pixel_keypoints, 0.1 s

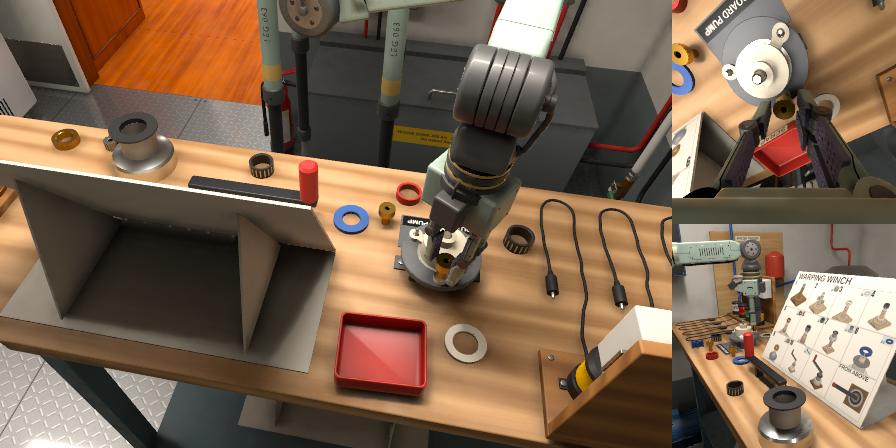R 140 41 615, -2 64 77, 72 54 -43, 30. Base. Camera 587, 2 -64 -77

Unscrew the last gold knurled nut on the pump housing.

R631448499592527502628567495 B500500500
